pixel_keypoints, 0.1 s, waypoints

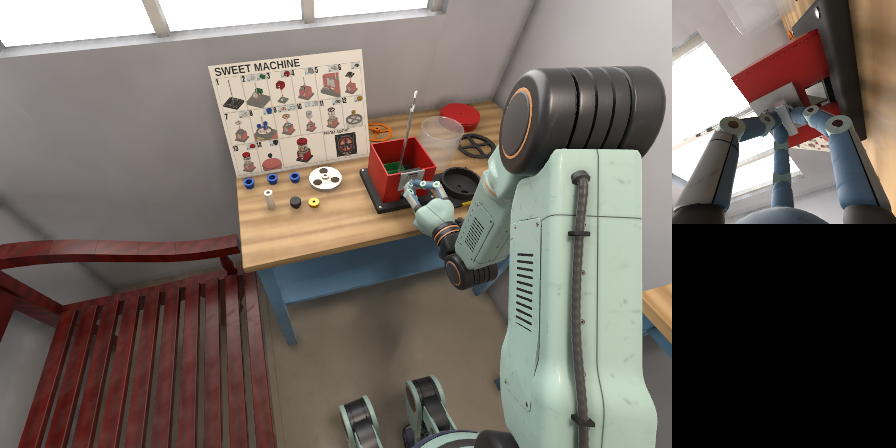R 194 -94 747, -28 -72 64, -79 55 27, 8, tips 0 -10 144, 15 8 146, -8 0 145. Base. Camera 619, 0 -62 -79

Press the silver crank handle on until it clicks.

R600498498584439494570453499t500521487i468482476m530487475 B501500500
